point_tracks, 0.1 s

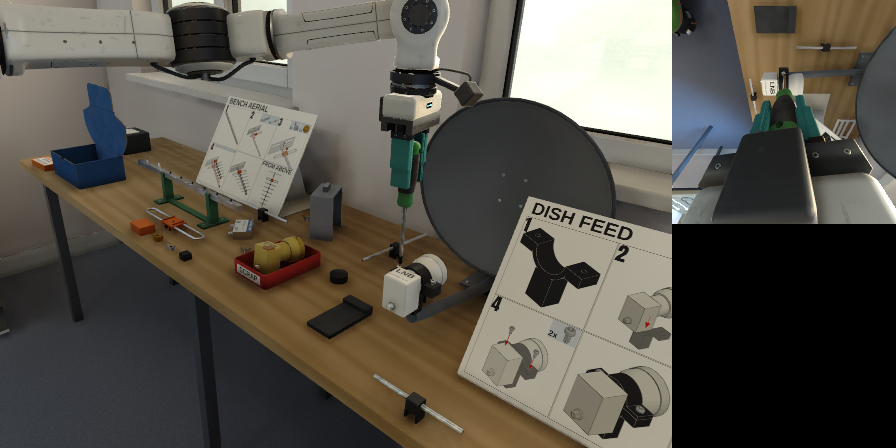R 107 -73 745, -2 92 39, 56 -32 77, 33. Base. Camera 526, 2 -92 -39
0: (412.6, 93.3, 0.698)
1: (398.0, 179.2, 0.725)
2: (413.7, 170.6, 0.766)
base: (0.000, 0.000, 0.000)

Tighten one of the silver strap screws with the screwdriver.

0: (412.7, 94.4, 0.698)
1: (403.1, 177.4, 0.738)
2: (409.0, 174.1, 0.753)
